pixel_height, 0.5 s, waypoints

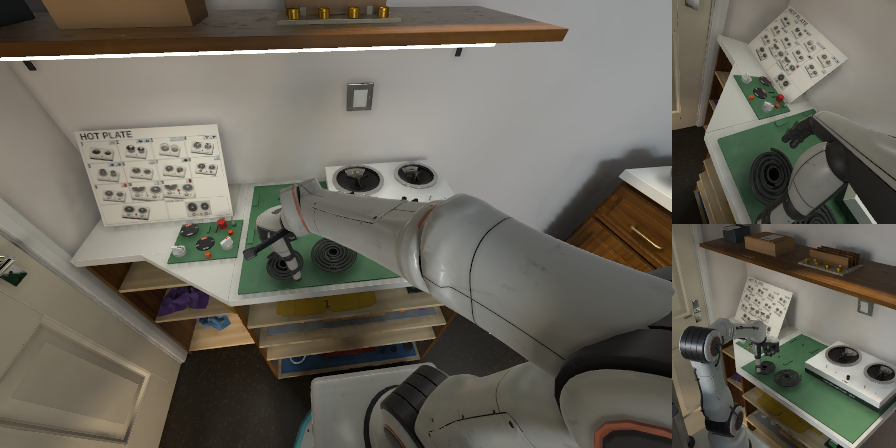R -144 553 419, 1 100 0, -61 1 79, 128, tips 21 -8 177, 34 141 178, 9 141 178, -14 57 94, -31 56 84. Base. Head -7 46. Camera 631, 0 72 70, 100 0 0

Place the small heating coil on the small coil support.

R283261048500500500499t500500500i500500500m500500500r500500500l500500500
